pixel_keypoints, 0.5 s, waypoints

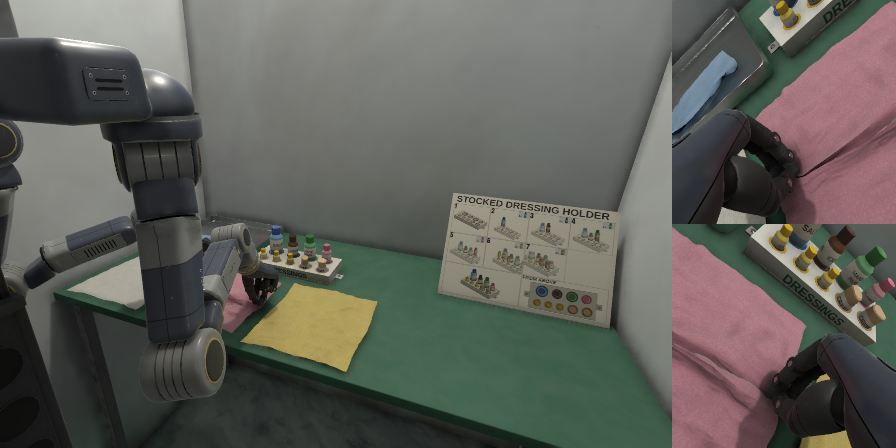R -208 203 911, -6 96 28, 37 -24 90, 0, tips 16 47 121, 24 52 125, 5 48 122, -11 43 56, -22 42 51. L -404 167 985, -6 96 29, -37 25 -90, 0, tips 16 -46 120, 23 -51 124, 6 -50 122, -10 -43 56, -22 -42 51. Base. Camera 541, 3 -93 -36

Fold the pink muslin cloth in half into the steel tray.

R420544496417612492423605500t501510496i497491496m500496498r500500500l501499500 L354522496354583496359579496t500499500i499504500m501502501r500501505l501501505 B500500500
